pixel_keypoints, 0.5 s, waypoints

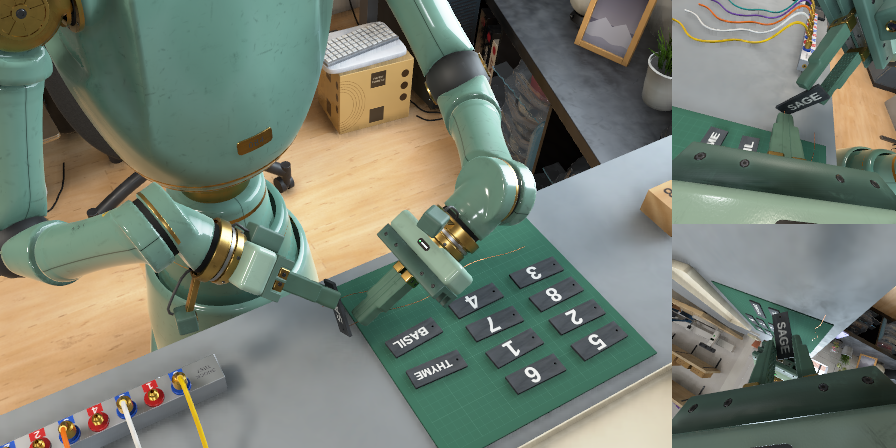R -16 81 830, 81 37 45, -44 -13 89, 24. L 35 106 854, -72 69 9, -53 -63 57, 0. Camera 744, 0 -68 -74

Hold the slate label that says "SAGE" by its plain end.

R395549500489606513481600487 L594533495
